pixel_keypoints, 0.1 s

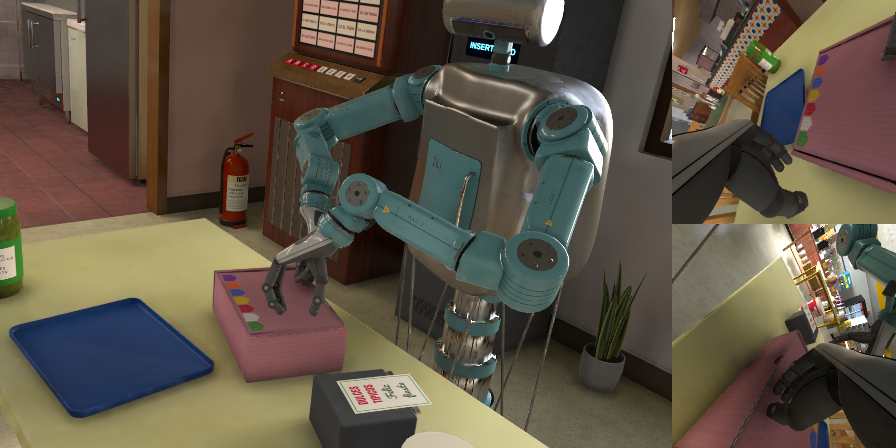R -70 106 1356, -45 88 17, 37 35 -86, 12, tips 15 33 124, 21 60 125, 4 60 125. L -67 138 1113, -6 99 13, 99 8 -14, 39, tips 15 -17 125, 21 -71 126, 4 -71 126. Base. Camera 667, 10 -94 -34

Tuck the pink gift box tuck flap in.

R491498501463568503469580499t500500500i501502501 L494527482495634491468626484t500490500i500505500m500505500 B500500500
